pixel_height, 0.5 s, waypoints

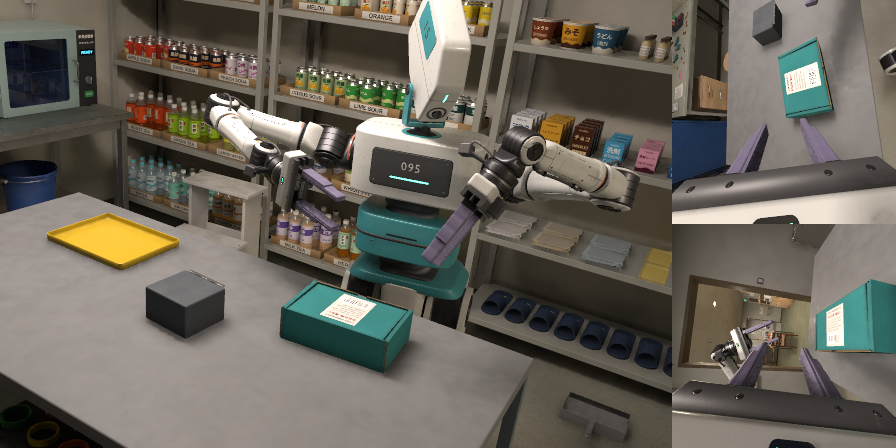R 42 483 1278, 66 17 -73, -11 99 13, 60. L 230 487 1096, -54 82 -19, 38 44 81, 60. Base. Camera 718, 4 37 93, 100 -9 0

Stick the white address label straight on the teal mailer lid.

done
